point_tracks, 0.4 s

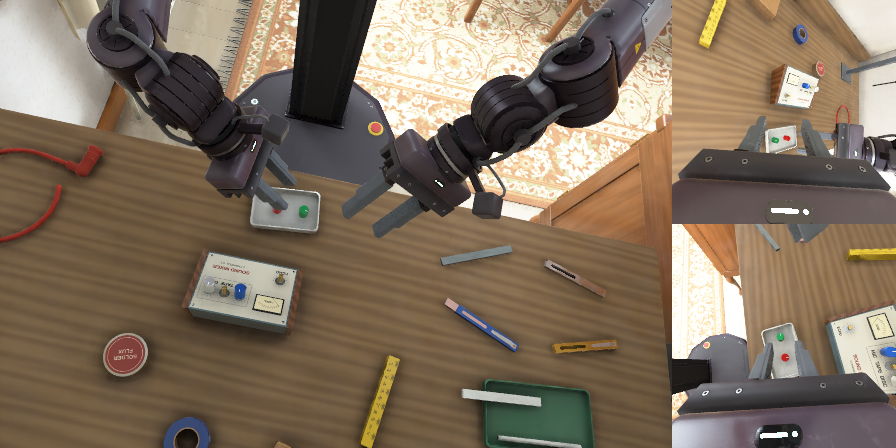R -77 -47 696, 43 47 77, -26 88 -39, 30. L 40 -8 626, -71 53 45, -69 -41 -60, 50. Camera 1517, 15 -35 -92
0: (231.4, 139.6, 0.603)
1: (286.6, 175.0, 0.705)
2: (276.0, 205.1, 0.686)
10: (441.8, 161.5, 0.571)
11: (347.7, 204.9, 0.605)
12: (383.3, 227.8, 0.647)

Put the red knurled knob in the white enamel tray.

0: (227.7, 131.2, 0.586)
1: (294.5, 162.0, 0.685)
2: (279.1, 205.3, 0.658)
10: (441.7, 161.9, 0.571)
11: (347.6, 205.3, 0.605)
12: (383.1, 228.1, 0.647)
